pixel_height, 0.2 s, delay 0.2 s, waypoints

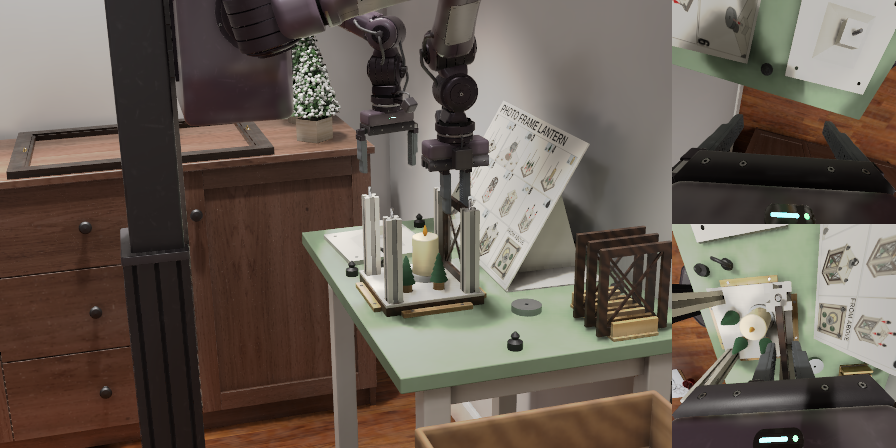R 194 523 1684, 0 100 0, 97 0 24, 22. L 93 546 2089, 0 100 0, -90 0 -43, 110. Base. Camera 682, -1 31 95, 100 4 0

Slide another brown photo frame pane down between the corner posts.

R454203162500501500499 L387162136 B500500500
